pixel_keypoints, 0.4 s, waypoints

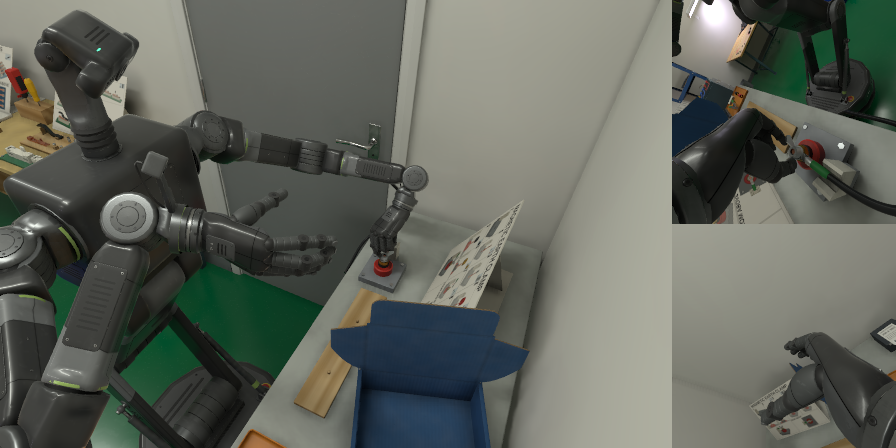R -46 -7 614, 77 -31 56, 61 61 -50, 96, tips 15 -12 123, 21 106 124, 4 106 125, -13 107 122, -28 104 102. L 139 77 1226, 11 85 51, 83 -35 42, 13, tips 15 -26 125, 15 -66 125, 6 -43 74, -10 -41 66, -22 -39 60. Base. Camera 962, 0 -75 -66

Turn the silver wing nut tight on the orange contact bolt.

R389533501443455501490529501 L543485485548530498547539495t499499500i500499500m500500500l500500500 B500500500
